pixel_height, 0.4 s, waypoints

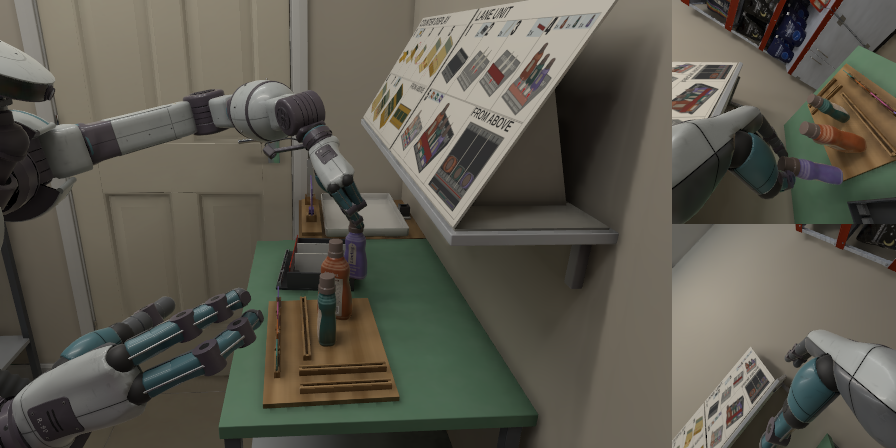R -137 257 421, 57 -17 80, 72 -36 -59, 119, tips 21 -14 152, 30 130 154, 6 130 155. L 46 344 935, 47 88 8, -29 7 95, 11, tips 22 -36 153, 24 -79 155, 9 -56 79. Camera 548, 1 36 93, 100 -2 0

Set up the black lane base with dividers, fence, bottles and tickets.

R194309291 L336205219501552501489t502484495i501515496m500500500
